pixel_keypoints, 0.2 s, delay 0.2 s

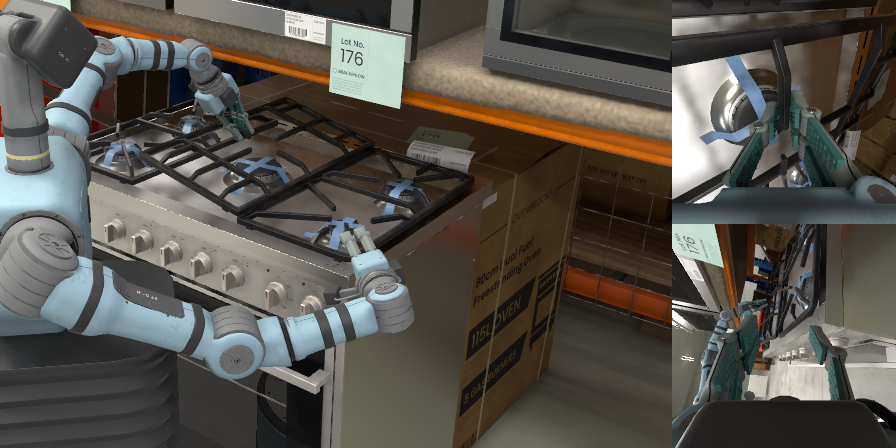R 40 53 1595, -18 -31 93, 25 90 35, 60. L -221 -216 2131, 35 62 70, 58 -73 35, 14. Camera 1719, 4 -90 -44

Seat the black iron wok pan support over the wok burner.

R537584498516513498527575498 L374317508404366504399376506
